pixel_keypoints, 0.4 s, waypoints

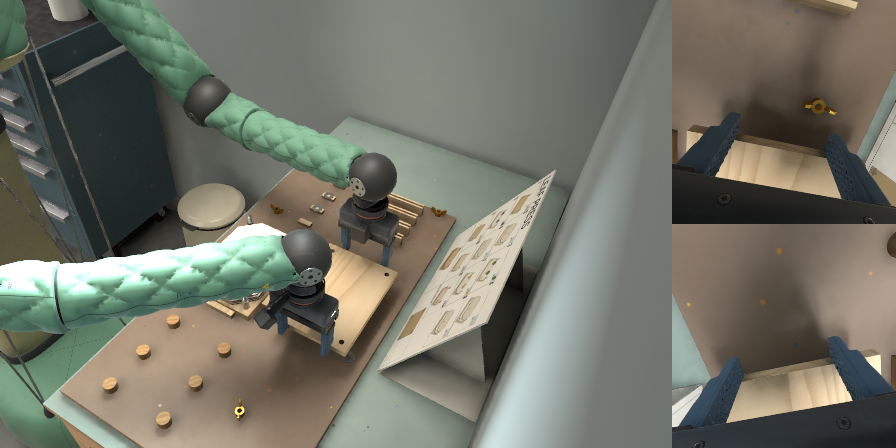R -58 205 965, -4 73 68, -87 -36 34, 81. L 62 63 1117, -2 71 70, 87 36 -34, 80. Base. Camera 888, 3 -72 -69

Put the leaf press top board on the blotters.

R441562500466644502422612501 L507451494526531493484503494 B500500500
